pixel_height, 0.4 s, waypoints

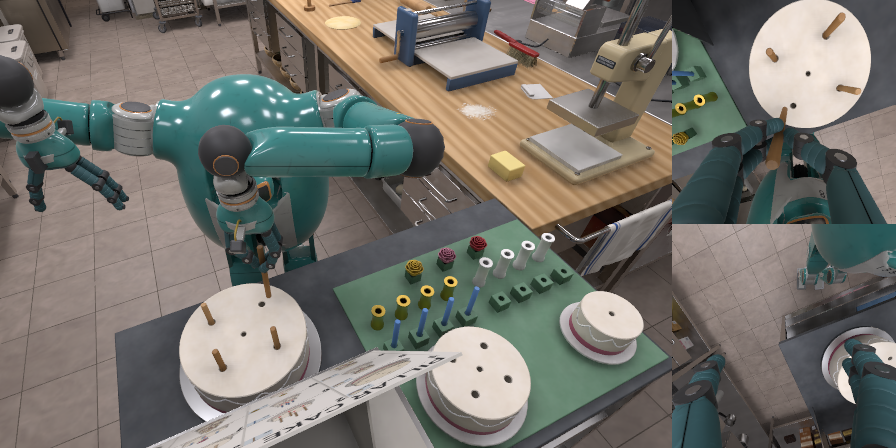R -490 490 558, 0 100 0, 100 0 8, 126, tips 0 -75 146, 12 74 147, -12 74 147. L -152 552 461, 4 100 0, -100 4 2, 0, tips 0 7 146, 12 -9 147, -12 -9 147. Base. Camera 786, -2 71 71, 100 2 0

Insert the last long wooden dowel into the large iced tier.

R079201297500500500500 L248266222499500501500t500496499i500502499m500502499
